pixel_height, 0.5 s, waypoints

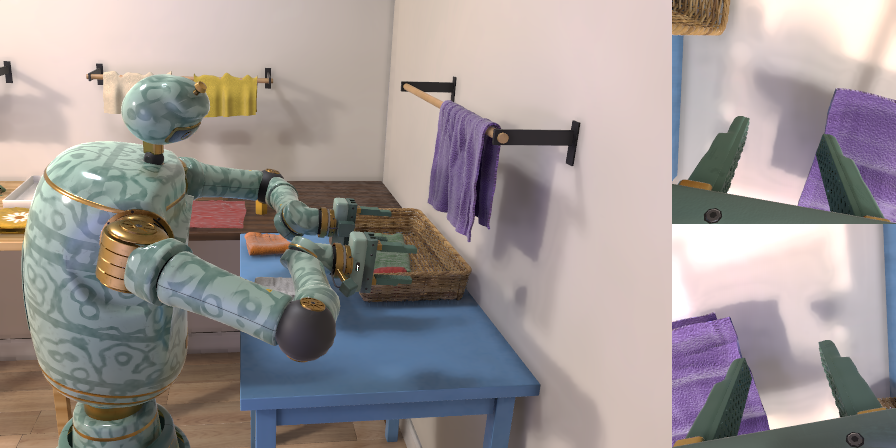R 162 487 1173, 99 8 15, -8 100 0, 55. L 130 487 1397, 99 8 15, 8 -100 1, 55. Base. Camera 715, 1 33 94, 100 -4 0

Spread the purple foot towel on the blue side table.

R433244268511500433500 L404209267510500432500
